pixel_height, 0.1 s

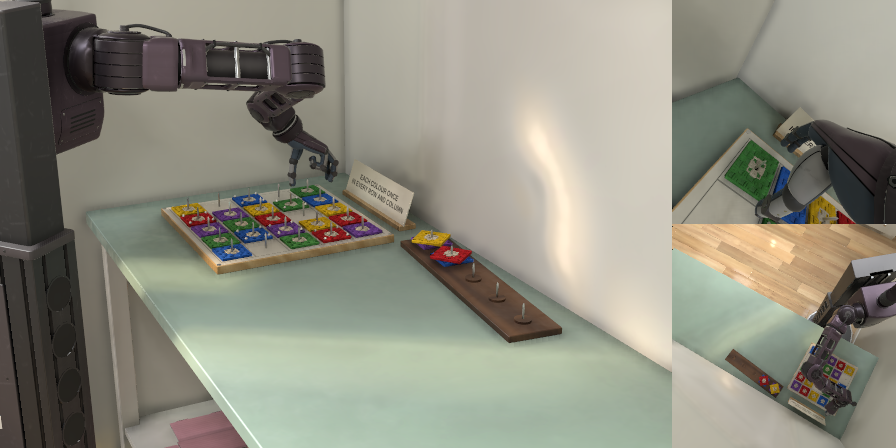R -62 664 2112, 0 100 1, 92 0 39, 69, tips 13 -2 104, 20 80 106, 6 80 105, -8 35 51, -18 34 46. Base. Camera 717, 0 34 94, 100 1 0

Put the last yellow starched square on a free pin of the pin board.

R310172065500500500501t500499500i500500500m500501500r500500502l500500501
